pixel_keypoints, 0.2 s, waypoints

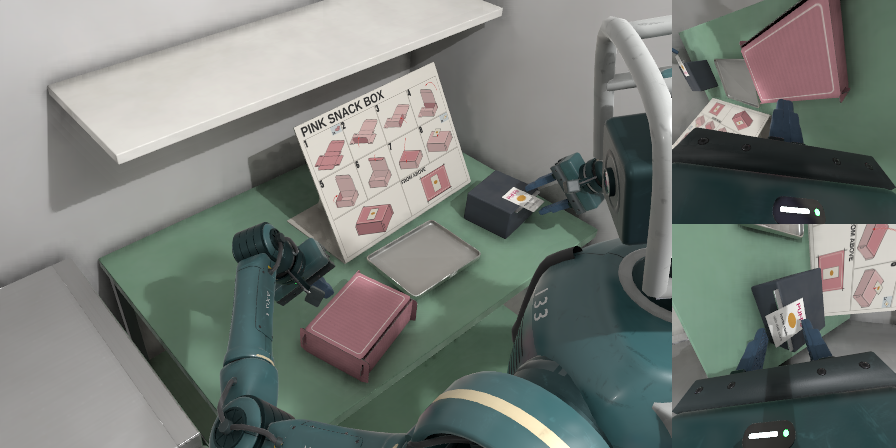R 430 -55 1357, -56 27 78, -53 -85 -8, 48. L -19 115 1114, 46 39 80, -78 60 16, 0. Base. Camera 1727, 0 -77 -64

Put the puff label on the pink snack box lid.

R749432500703468499697451501 L453562500483603500494591500 B500500500
